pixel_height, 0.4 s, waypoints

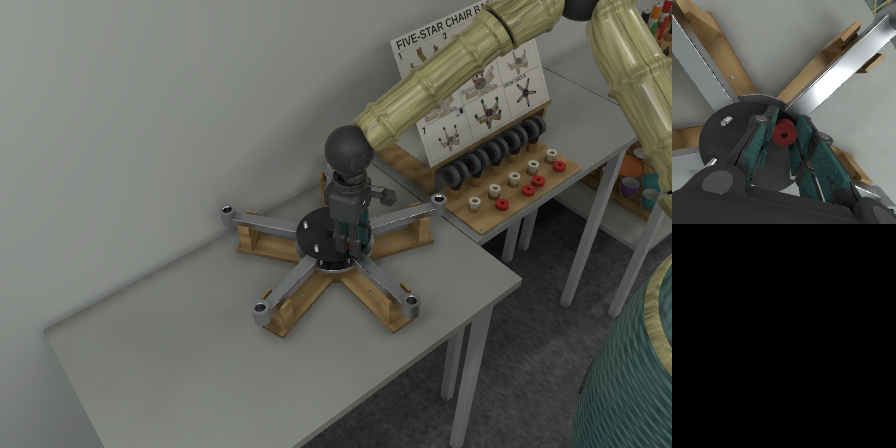R -8 919 866, 0 100 0, -42 0 -91, 26. Camera 1033, -3 71 70, 100 4 0

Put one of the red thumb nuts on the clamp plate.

R351240110500604500490
